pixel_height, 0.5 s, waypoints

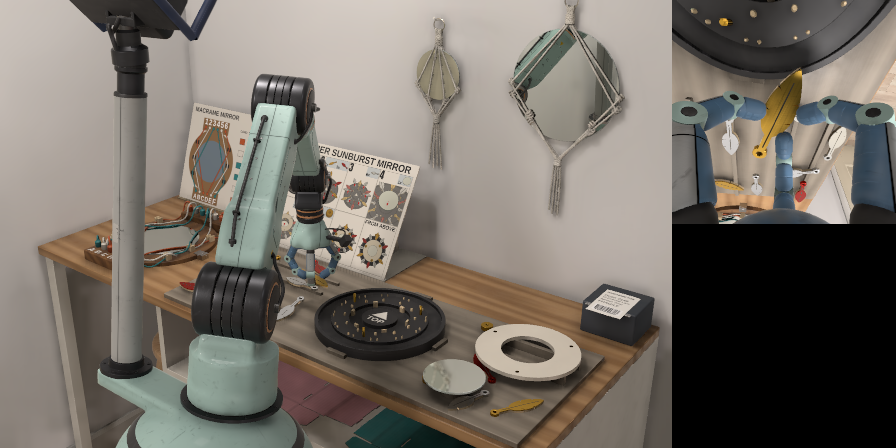R -67 854 1739, 1 100 -1, -87 0 -49, 30, tips 0 -27 133, 18 11 132, -19 11 132. Base. Camera 950, -1 38 92, 100 2 0

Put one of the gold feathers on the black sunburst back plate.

R357302096497518499485t500510495i500493499m502494498 B500500500
